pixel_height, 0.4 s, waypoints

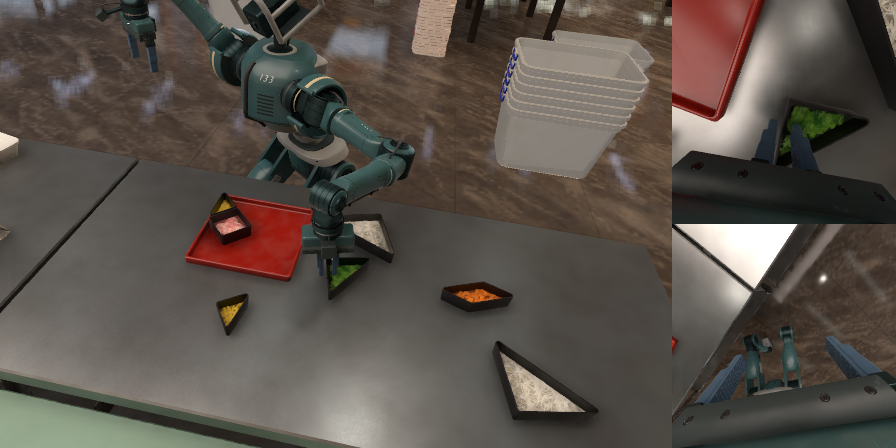R -506 582 1350, 0 100 0, -66 0 75, 110. L 40 803 775, 6 100 1, 100 -6 6, 19. Base. Camera 837, 5 65 76, 100 -7 0

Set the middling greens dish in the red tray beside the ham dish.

R143059255 L326270027500500500500 B500500500
